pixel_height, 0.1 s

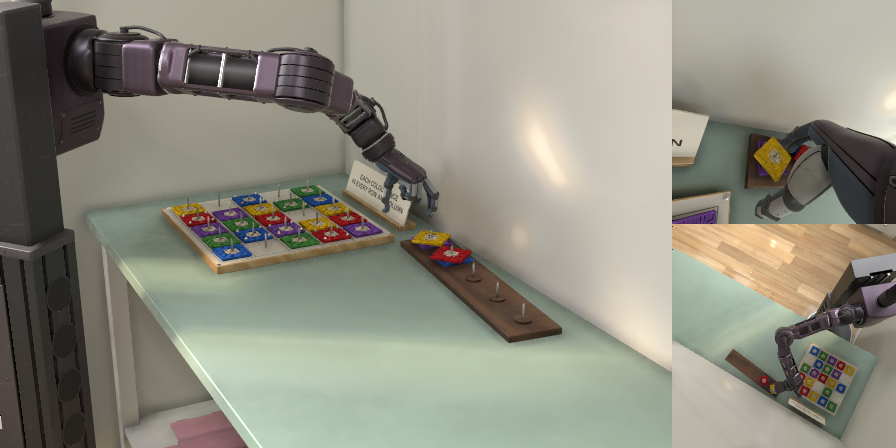R 124 638 1837, 0 100 1, 97 1 -23, 69, tips 13 -2 104, 20 80 105, 6 80 105, -8 33 56, -18 33 50. Base. Camera 717, 0 34 94, 100 1 0

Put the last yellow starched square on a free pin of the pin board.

R420213074499515499501t500499500i500500500m500501500r500500500l500500500
